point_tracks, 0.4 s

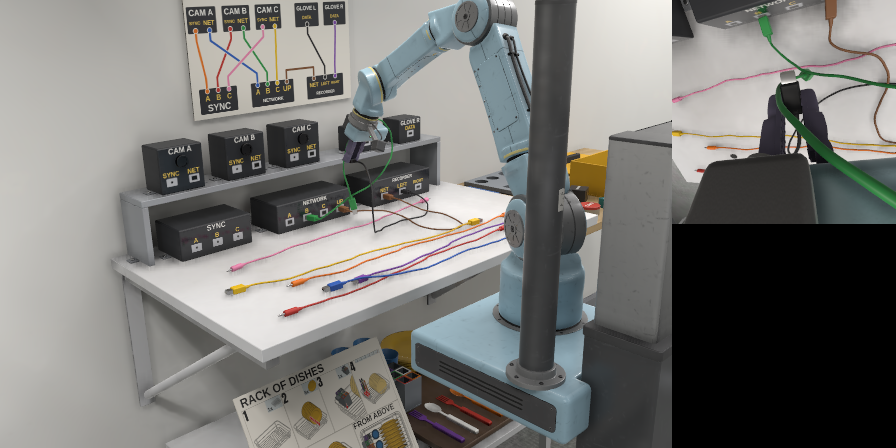R 32 -161 1666, -32 81 50, 74 -11 66, 15. Base. Camera 1401, -4 -95 -30
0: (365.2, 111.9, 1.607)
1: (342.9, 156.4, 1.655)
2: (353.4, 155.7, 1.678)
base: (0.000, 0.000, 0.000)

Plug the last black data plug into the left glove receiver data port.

0: (351.1, 116.9, 1.553)
1: (327.0, 162.4, 1.597)
2: (333.2, 162.7, 1.611)
